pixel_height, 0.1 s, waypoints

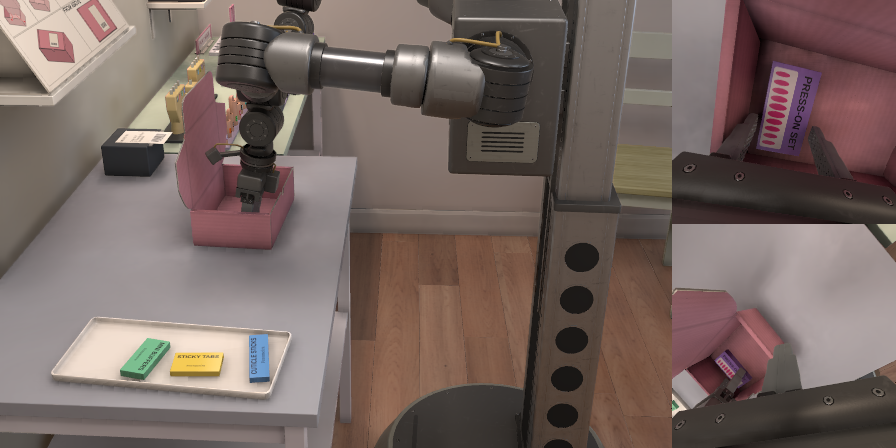R -147 649 1813, -25 96 -14, 56 26 79, 0. L -183 765 1573, -17 98 3, 15 0 99, 65. Base. Camera 798, -1 44 90, 100 2 0

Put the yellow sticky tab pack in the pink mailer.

R272122149500500501500 L246189102500500500501 B500500500
